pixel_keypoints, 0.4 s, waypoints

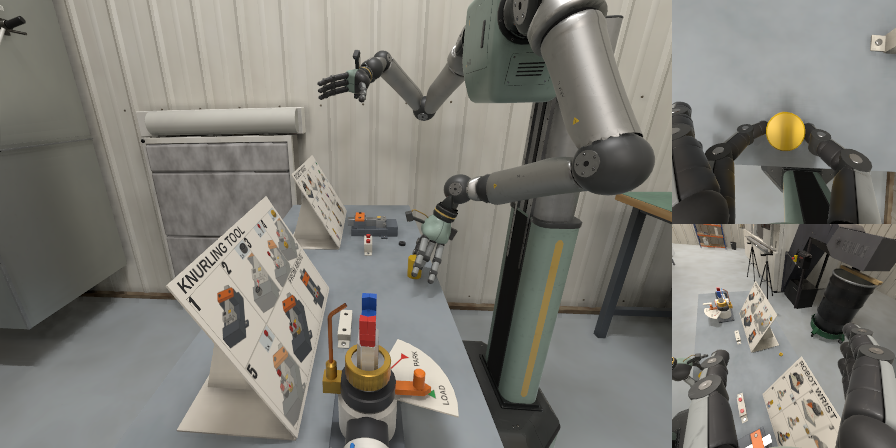R 18 -421 1036, -50 63 -59, -87 -34 37, 126, tips 0 -75 145, 23 74 147, 0 74 147, -23 74 147. L 230 108 916, -39 85 36, 11 -35 93, 35, tips 0 28 145, 23 -99 132, 0 -24 147, -23 -99 132. Base. Camera 475, -3 -94 -35

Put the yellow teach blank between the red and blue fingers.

R521285500 L601493488578542481580551496t500486496i500510508m500520493r500510508 B500500500
